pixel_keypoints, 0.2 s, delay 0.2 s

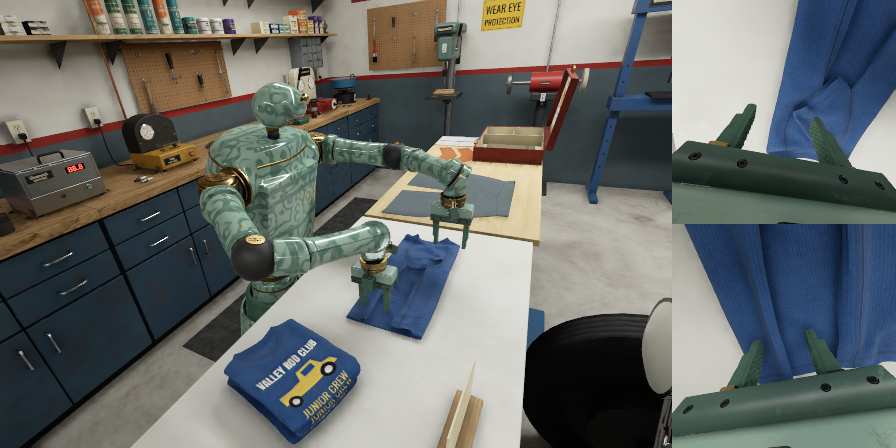R 106 215 914, 8 89 46, 88 15 -46, 54. L 340 53 1013, 8 89 44, -88 -15 46, 70. Base. Camera 631, -8 -89 -45

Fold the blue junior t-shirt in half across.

R534562502525612500548622504 L615470500 B500500500
